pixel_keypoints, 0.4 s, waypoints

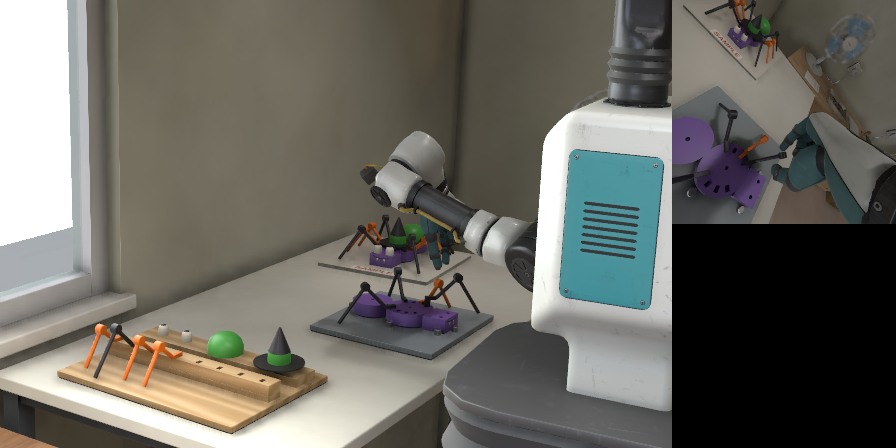R 187 63 1984, 10 98 16, 44 -19 88, 12, tips 15 28 124, 16 66 125, 7 44 74, -10 40 66, -22 39 59. Base. Camera 663, 3 -97 -24

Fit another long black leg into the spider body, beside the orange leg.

R585455494597556496595547501t500500500i500499500m500500500l501500500 B500500500
